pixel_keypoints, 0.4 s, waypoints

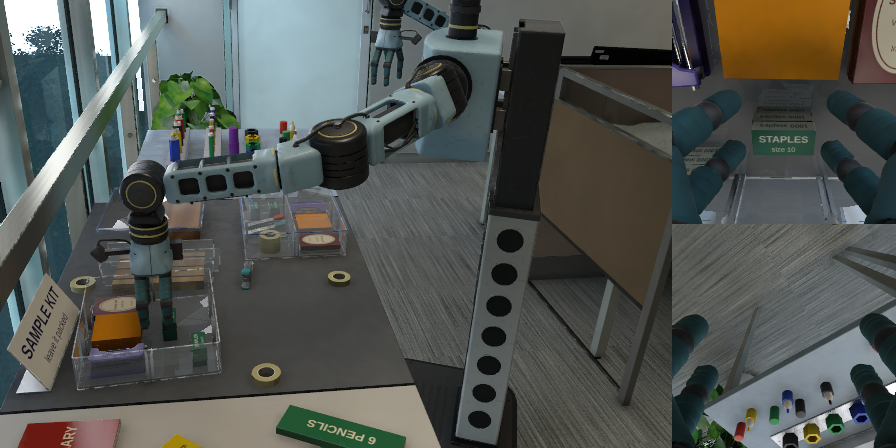R 144 -417 1826, -3 91 42, -41 37 -83, 90, tips 19 -53 131, 19 53 131, -19 53 131, -19 -53 131. L -301 141 1077, -4 90 43, -24 -42 87, 50, tips 19 33 131, 19 -33 131, -19 -34 131, -19 33 131. Base. Camera 1451, 4 -91 -42

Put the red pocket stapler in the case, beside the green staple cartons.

R552215501556275501543285500t500500500m500500500r500499500 L314525498321605496321636500t500500500i500500500m500500500r500500500 B500500500
